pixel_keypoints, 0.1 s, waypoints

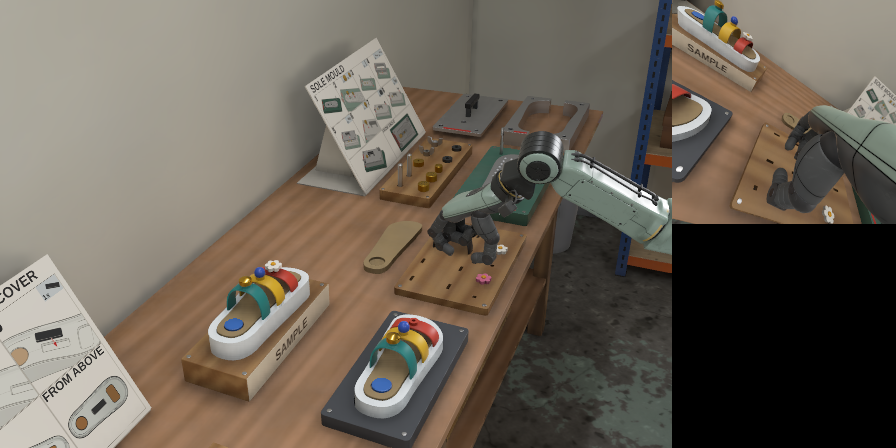R 240 65 1473, 3 87 49, -82 -26 52, 20, tips 23 29 129, 23 84 131, 8 53 89, -14 48 80. Base. Camera 879, -4 -87 -49

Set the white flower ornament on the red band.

R641458527646543528630535525t500501501i500500500m500500500r500500500 B499500500
